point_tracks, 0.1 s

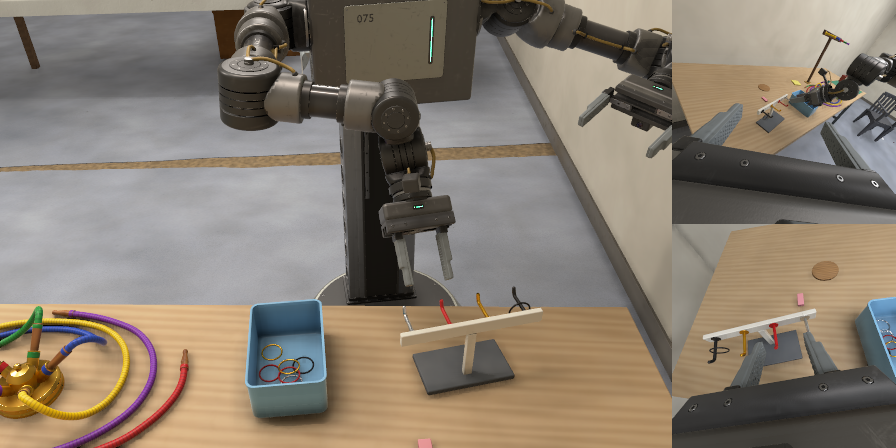R 146 81 935, 17 97 -20, -98 14 -12, 54. L 461 -148 964, -74 58 -34, -66 -50 56, 110. Camera 786, -5 -81 -58
0: (412.4, 201.6, 0.959)
1: (449.3, 270.7, 0.940)
2: (404.5, 277.9, 0.930)
10: (657.6, 94.6, 1.005)
11: (581.7, 116.1, 1.000)
12: (655.5, 149.5, 0.928)

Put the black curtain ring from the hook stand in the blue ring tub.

0: (445.1, 198.3, 0.968)
1: (485.6, 265.0, 0.943)
2: (441.2, 273.6, 0.936)
10: (657.7, 94.6, 1.005)
11: (581.7, 116.0, 1.000)
12: (655.6, 149.4, 0.928)
